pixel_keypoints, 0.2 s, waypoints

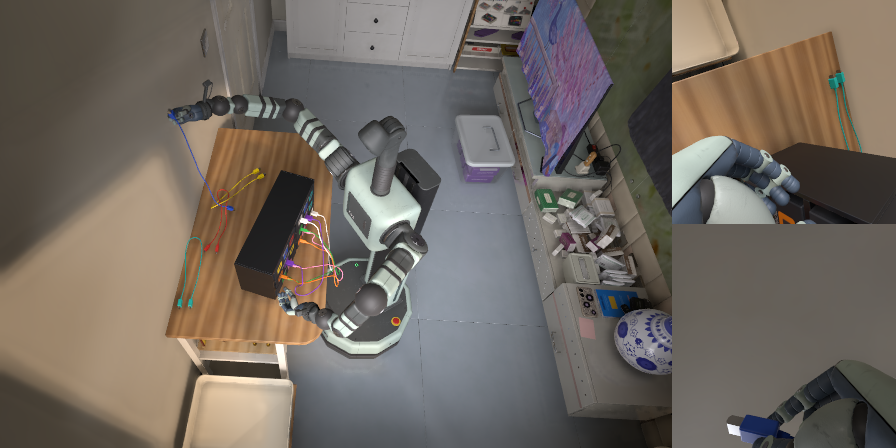R -519 -345 1435, -6 39 -92, -98 16 13, 3, tips 12 27 105, 13 49 106, 6 37 55, -8 36 48. L -185 243 1591, -54 -76 37, 50 -64 -58, 24, tips 12 -21 104, 18 -58 106, 3 -57 105, -10 -58 102. Base. Camera 1658, 5 -55 -83

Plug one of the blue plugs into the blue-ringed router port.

R351329500340337500335339500t501510497i501490497m500500500r500500500 L464643500449597502445605498t500500500i500500500m500500500r500500500
